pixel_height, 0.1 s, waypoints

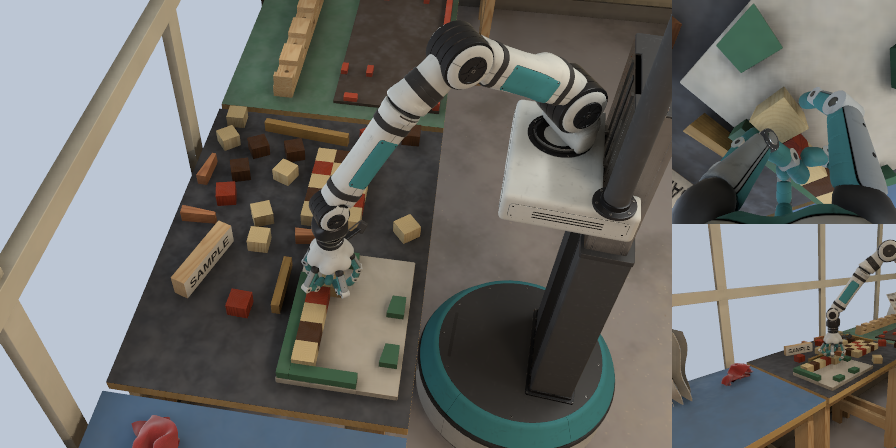R -22 1412 1047, 0 100 0, -18 0 -98, 39, tips 0 28 100, 39 -12 147, 16 22 109, -16 22 109, -39 -12 147. Base. Camera 1467, -1 76 66, 100 1 0

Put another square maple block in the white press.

R326280057502501508499t500500500i500500500m500500500r501499500l500500500 B500500500
